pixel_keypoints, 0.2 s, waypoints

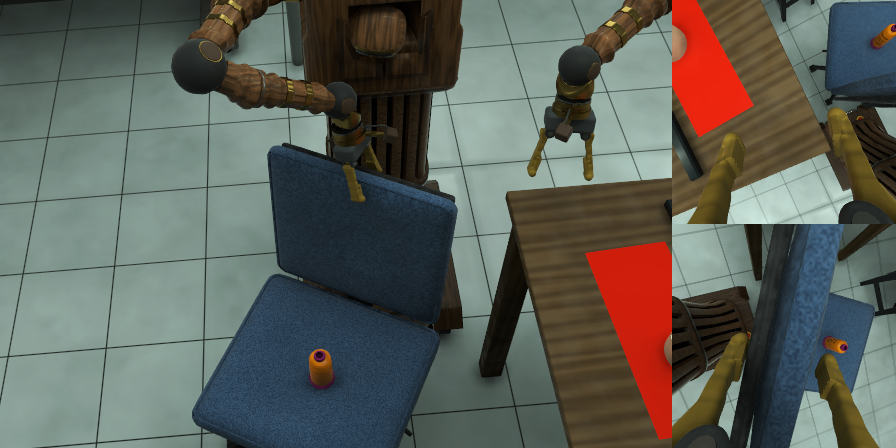R 63 -89 1677, 28 72 64, -43 69 -58, 74. L 430 -103 1529, -1 85 52, -99 -8 10, 90. Camera 2183, -4 -58 -81

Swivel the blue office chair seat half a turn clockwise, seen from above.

R573411471595472460561499473 L732332500694415500749421500
